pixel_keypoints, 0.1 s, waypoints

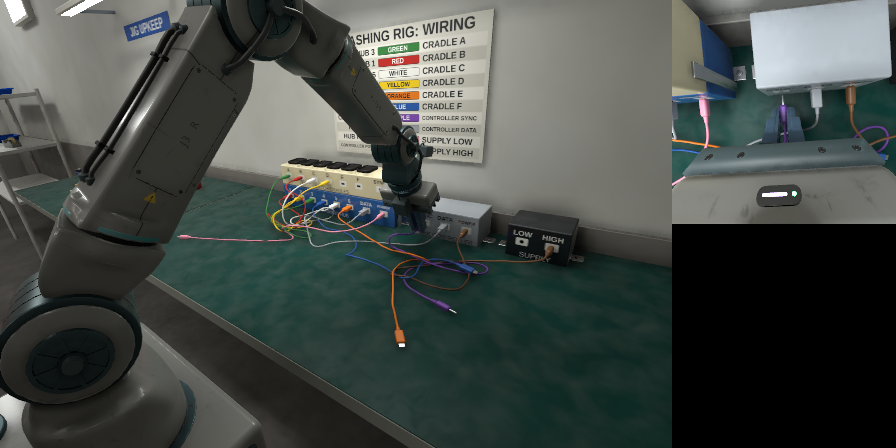R 186 3 798, 35 67 66, 77 19 -61, 9. Base. Camera 382, -9 -91 -40

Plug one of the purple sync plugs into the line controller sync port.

R571440509578497505586499510 B500500500
